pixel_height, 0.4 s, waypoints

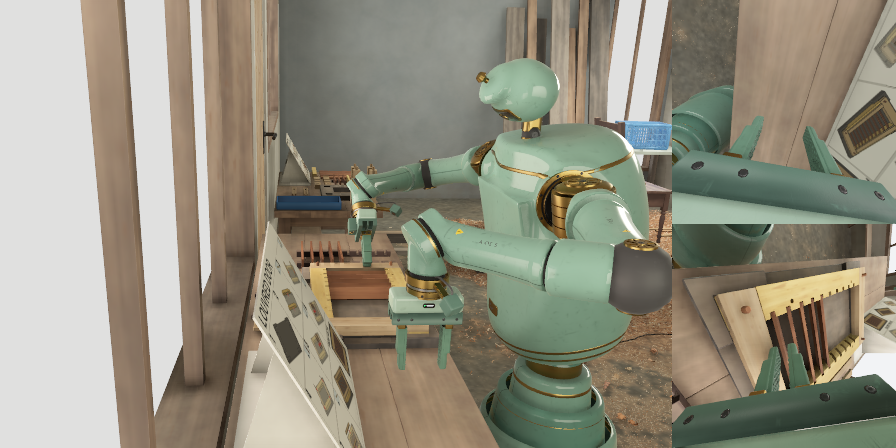R 90 491 1425, 5 77 -64, 5 -64 -77, 12. L 149 469 868, 0 100 0, -100 0 -7, 56. Base. Camera 553, 1 27 96, 100 -2 0

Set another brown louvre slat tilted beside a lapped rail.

R364253072503492504501 L421359084500501500500 B500501500
